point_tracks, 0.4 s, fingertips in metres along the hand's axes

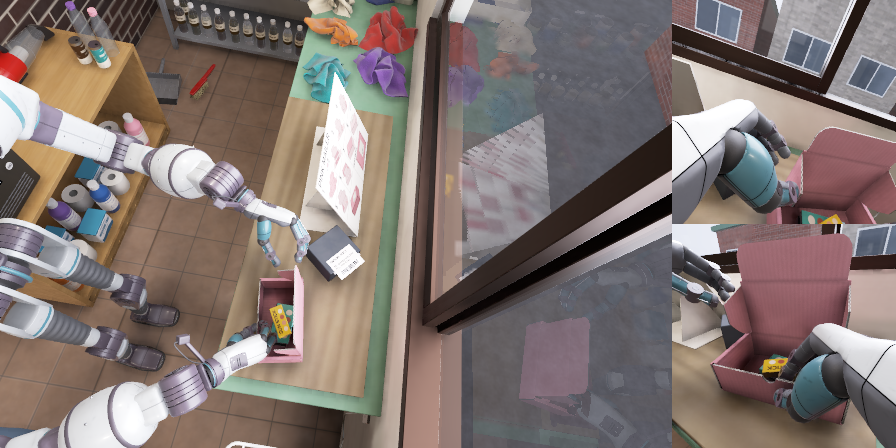R -214 283 1034, 1 -18 98, 99 -10 -3, 0, tips 24 53 151, 30 71 154, 6 69 153. L -128 87 998, 20 95 23, -97 22 -6, 36, tips 22 -30 153, 30 -86 155, 5 -85 154. Base. Camera 1949, 11 -43 -90
0: (245.2, 350.4, 0.916)
1: (252.2, 328.1, 1.034)
2: (259.5, 327.4, 1.034)
3 thumb: (0.024, 0.053, 0.151)
4 index: (0.030, 0.071, 0.154)
5 middle: (0.006, 0.069, 0.153)
10: (275.3, 212.2, 0.970)
11: (275.5, 258.7, 0.996)
12: (296.5, 254.0, 1.000)
13 thumb: (0.022, -0.030, 0.153)
14 index: (0.030, -0.086, 0.155)
15 middle: (0.005, -0.085, 0.154)
base: (0.000, 0.000, 0.000)

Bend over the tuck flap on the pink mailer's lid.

0: (245.6, 349.4, 0.924)
1: (252.0, 327.7, 1.043)
2: (259.3, 327.0, 1.042)
3 thumb: (0.024, 0.067, 0.145)
4 index: (0.029, 0.058, 0.149)
5 middle: (0.006, 0.064, 0.151)
10: (272.4, 195.8, 0.925)
11: (273.4, 243.0, 0.965)
12: (294.4, 238.4, 0.968)
13 thumb: (0.022, -0.031, 0.153)
14 index: (0.030, -0.085, 0.155)
15 middle: (0.005, -0.086, 0.154)
